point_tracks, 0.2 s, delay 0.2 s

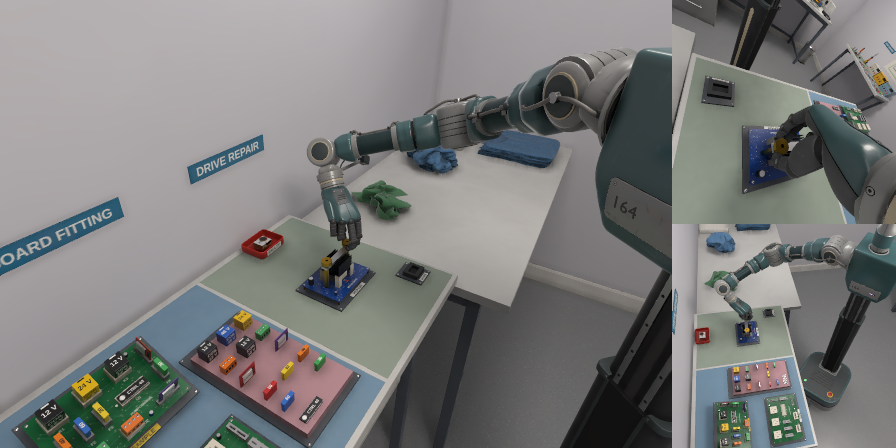R 28 41 1029, -1 84 54, 43 49 -76, 23, tips 15 28 124, 24 66 126, 7 67 125, -10 40 66, -21 39 59. Base. Camera 681, 1 -85 -53
0: (347.4, 197.2, 0.964)
1: (342.2, 235.0, 1.045)
2: (350.0, 244.0, 1.012)
3: (0.015, 0.028, 0.124)
4: (0.024, 0.066, 0.126)
5: (0.007, 0.067, 0.125)
6: (-0.010, 0.040, 0.066)
7: (-0.021, 0.039, 0.059)
base: (0.000, 0.000, 0.000)

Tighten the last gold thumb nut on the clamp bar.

0: (347.1, 197.2, 0.965)
1: (343.7, 236.7, 1.039)
2: (348.1, 242.0, 1.020)
3: (0.015, 0.038, 0.122)
4: (0.023, 0.062, 0.124)
5: (0.006, 0.064, 0.124)
6: (-0.010, 0.040, 0.063)
7: (-0.020, 0.039, 0.056)
